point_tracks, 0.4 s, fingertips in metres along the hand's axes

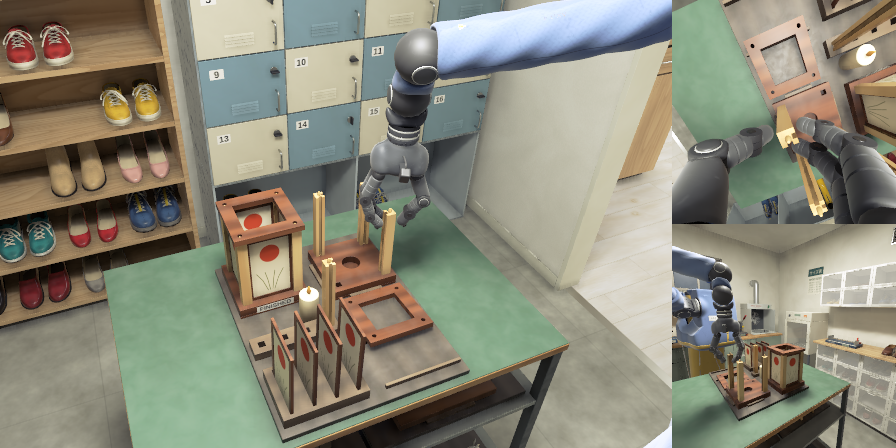R 112 -16 1173, -7 81 58, -100 -8 -1, 26, tips 0 -25 176, 15 25 178, -15 21 177. Base. Camera 880, 2 -79 -61
0: (397.5, 164.2, 1.103)
1: (400.9, 215.9, 1.173)
2: (378.5, 214.1, 1.172)
3 thumb: (0.000, -0.025, 0.176)
4 index: (0.015, 0.025, 0.178)
5 middle: (-0.015, 0.021, 0.177)
base: (0.000, 0.000, 0.000)

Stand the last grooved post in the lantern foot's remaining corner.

0: (397.6, 146.9, 1.073)
1: (401.4, 200.9, 1.144)
2: (377.8, 199.1, 1.143)
3 thumb: (0.000, -0.026, 0.176)
5 middle: (-0.015, 0.024, 0.178)
